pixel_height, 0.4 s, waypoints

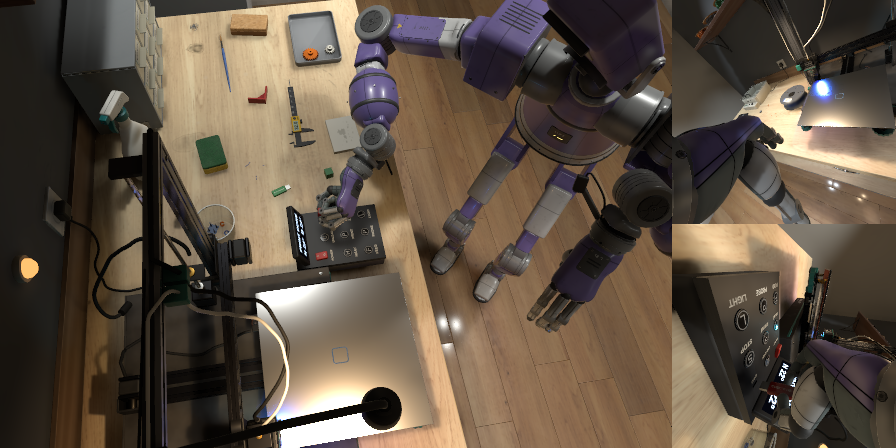R -27 1089 556, -85 52 -14, 16 0 -99, 5, tips 18 32 107, 18 60 109, 6 44 64, -10 42 57. L 385 845 288, 0 100 0, 58 0 81, 96, tips 15 12 123, 21 -106 124, 4 -106 125, -13 -107 122. Camera 1179, 2 90 44, 100 -2 0

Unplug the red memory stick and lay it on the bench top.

R315212099500500500495t500508496i502490495m500500500r500500500 L550290334
